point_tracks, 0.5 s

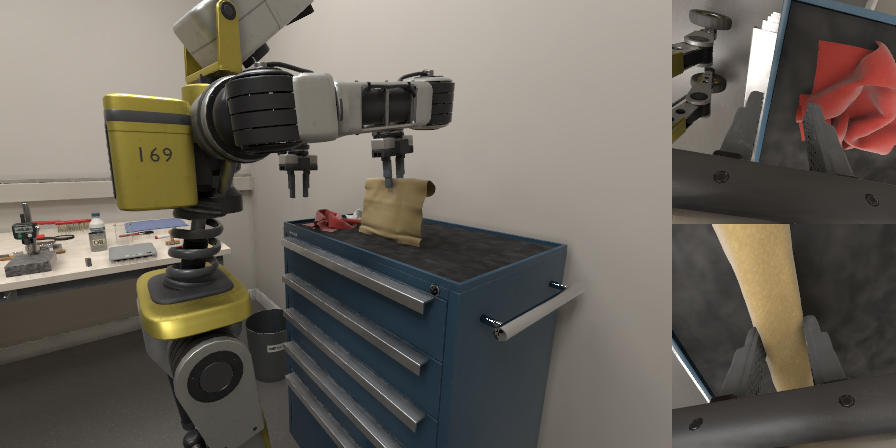R 163 -117 884, 11 96 27, 82 -24 52, 32. L -117 -95 1008, 0 98 20, 83 -11 55, 35. Base. Camera 614, 0 -98 -20
0: (391.0, 136.4, 0.852)
1: (386.7, 182.5, 0.871)
2: (400.3, 179.3, 0.898)
10: (297.4, 154.0, 0.984)
11: (305.8, 192.4, 1.023)
12: (290.2, 193.3, 0.993)
base: (0.000, 0.000, 0.000)

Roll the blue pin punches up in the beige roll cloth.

0: (405.6, 122.1, 0.868)
1: (405.5, 167.5, 0.897)
2: (416.9, 163.0, 0.920)
10: (297.4, 154.0, 0.984)
11: (305.7, 192.4, 1.023)
12: (290.2, 193.3, 0.992)
